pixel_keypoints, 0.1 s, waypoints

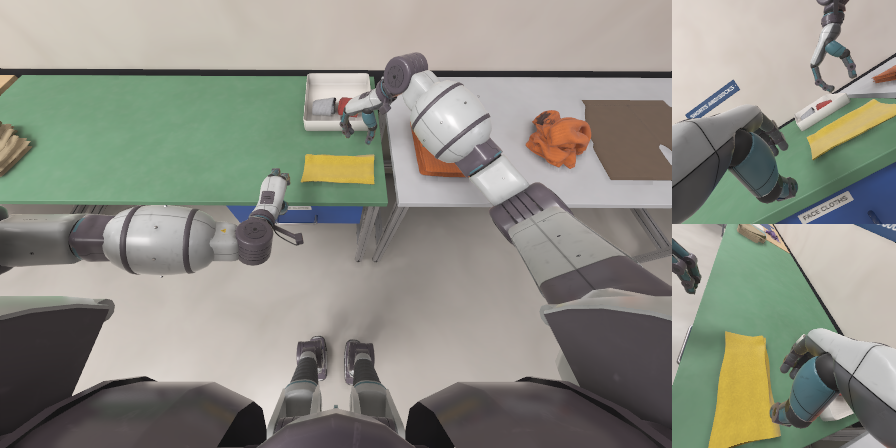R 78 -307 794, 5 49 87, -83 -46 31, 55, tips 21 20 153, 30 96 154, 6 96 154. L -165 -98 735, 1 -11 99, 0 99 11, 50, tips 21 -22 153, 30 -93 155, 6 -93 155. Base. Head 0 63. Camera 1515, 0 -45 -89

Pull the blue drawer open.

R521320496531374499508363497t500500500i500500500m500500500 L437474510447481509446453503t501493499i500505499m500502500 B500500500
